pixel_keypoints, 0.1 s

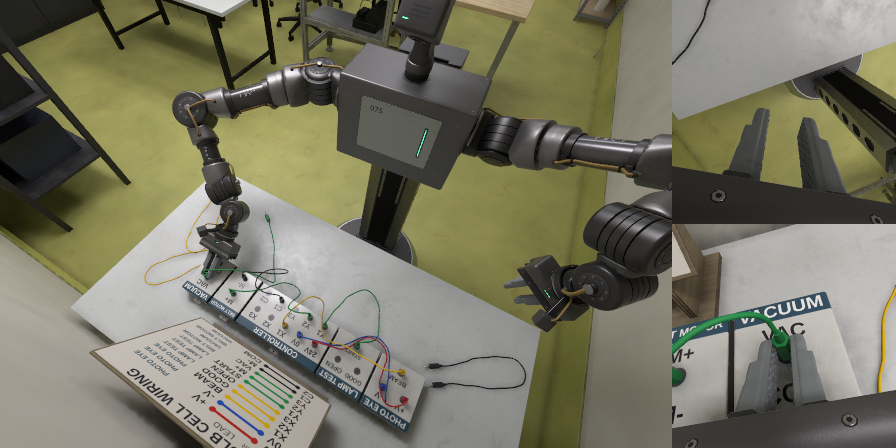R -397 151 929, -43 90 7, -86 -44 25, 13. L 387 146 645, -13 29 95, -50 -85 19, 26. Base. Camera 946, 3 -53 -84

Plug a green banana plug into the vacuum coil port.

R389522511376576515371571511 L723593499670586499683614499 B500500500
